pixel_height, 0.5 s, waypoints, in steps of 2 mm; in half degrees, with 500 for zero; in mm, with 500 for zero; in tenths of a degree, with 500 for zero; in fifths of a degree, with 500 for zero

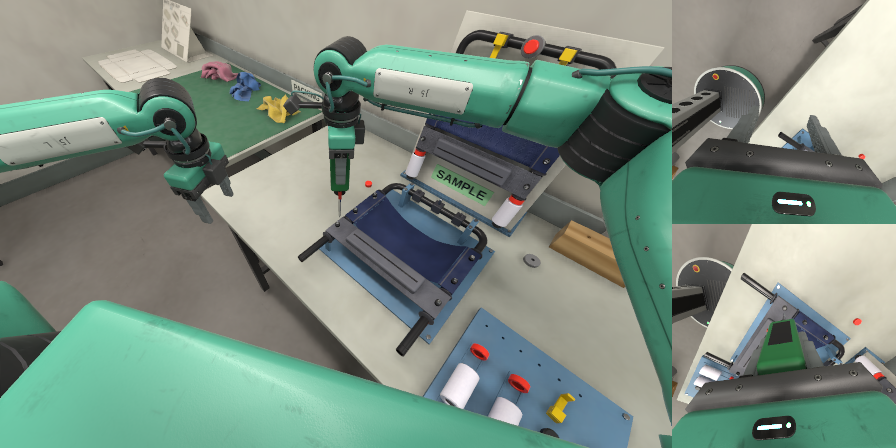R 10 367 449, 0 100 0, -2 0 100, 42. L -256 401 381, 0 100 0, 27 0 96, 72. Base. Head 15 51. Camera 1451, 0 78 63, 100 0 0

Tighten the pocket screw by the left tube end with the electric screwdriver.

R339171541500500500490 L216203525 B500500500
